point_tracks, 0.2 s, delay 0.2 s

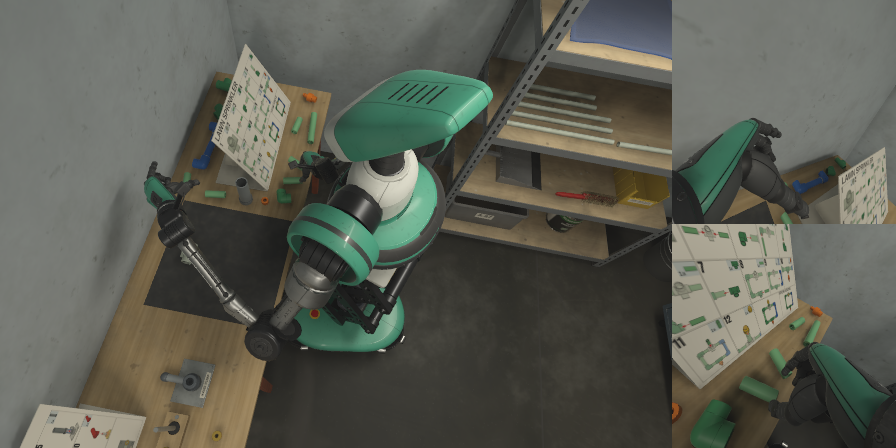R -122 -182 1454, -38 40 83, -7 -91 41, 25, tips 15 19 125, 15 75 125, 6 43 75, -10 40 66, -21 39 59. L -430 -134 1093, 14 -51 85, 91 40 10, 72, tips 15 12 123, 16 -105 124, 6 -43 75, -10 -40 66, -21 -39 60. Base. Camera 1305, 7 -42 -90
0: (311.9, 153.3, 1.354)
1: (300.8, 177.2, 1.445)
2: (300.3, 166.2, 1.463)
3: (0.015, 0.019, 0.125)
4: (0.015, 0.075, 0.125)
5: (0.006, 0.043, 0.075)
6: (-0.010, 0.040, 0.066)
7: (-0.021, 0.039, 0.059)
10: (150.4, 192.9, 0.991)
11: (190.0, 179.9, 1.097)
12: (157.4, 165.6, 1.089)
13: (0.015, 0.012, 0.123)
14: (0.016, -0.105, 0.124)
15: (0.006, -0.043, 0.075)
16: (-0.010, -0.040, 0.066)
17: (-0.021, -0.039, 0.060)
base: (0.000, 0.000, 0.000)

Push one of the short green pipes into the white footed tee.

0: (304.8, 160.3, 1.386)
1: (294.4, 183.2, 1.477)
2: (294.0, 172.6, 1.495)
3: (0.015, 0.020, 0.125)
4: (0.015, 0.074, 0.125)
6: (-0.010, 0.040, 0.067)
10: (150.3, 192.8, 0.991)
11: (189.9, 179.8, 1.097)
12: (157.4, 165.6, 1.089)
14: (0.015, -0.105, 0.124)
15: (0.006, -0.044, 0.075)
16: (-0.010, -0.040, 0.067)
17: (-0.022, -0.039, 0.060)
